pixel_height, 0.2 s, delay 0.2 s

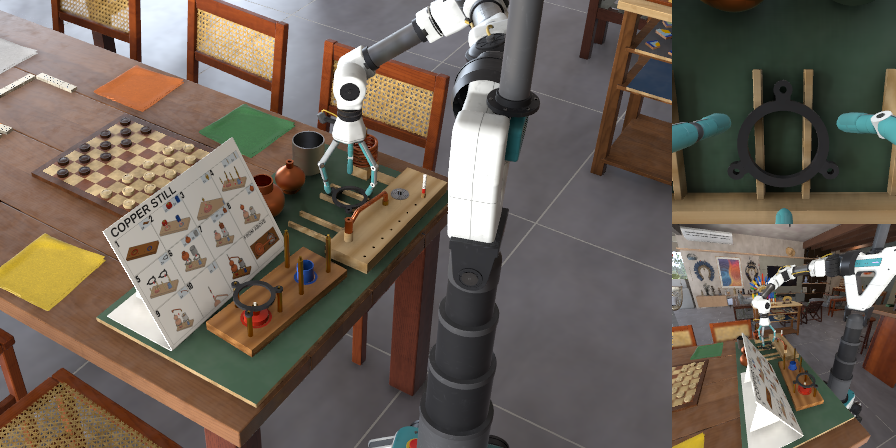R 40 1426 1940, 0 100 0, 90 0 44, 101, tips 0 -56 199, 49 28 199, -49 29 199. Base. Camera 1496, 0 63 78, 100 0 0

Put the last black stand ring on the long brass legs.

R348187057500500500499t500500500i500500500m500500500 B500500500
